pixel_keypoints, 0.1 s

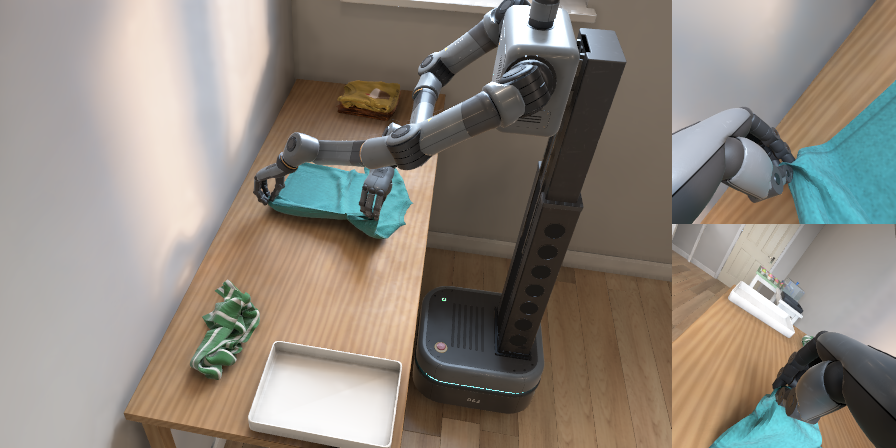R 111 -29 1688, -14 89 43, -43 33 -84, 0, tips 16 47 120, 24 57 124, 6 56 124, -13 52 121. L -195 -80 1821, -4 85 52, 94 21 -28, 0, tips 16 -45 120, 25 -59 124, 6 -58 123, -13 -53 121. Base. Camera 1208, 1 -75 -66

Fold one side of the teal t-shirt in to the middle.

R549414511542472507539475506t505525486i498482492m500490496r500501500 L436402504439457502433455502t505476487i498519492m500508496r500500500 B500500500
